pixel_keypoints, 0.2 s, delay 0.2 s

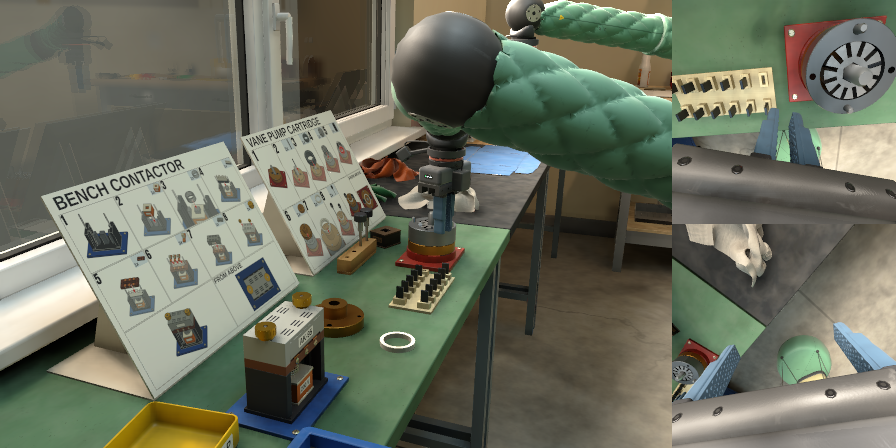R 440 -288 1543, 1 96 30, 87 -15 47, 110. L 205 4 1224, 1 95 30, 66 -23 71, 14. Camera 474, -1 -95 -30

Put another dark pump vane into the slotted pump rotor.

R684244500660323500699318500 L610458488610545490605553485
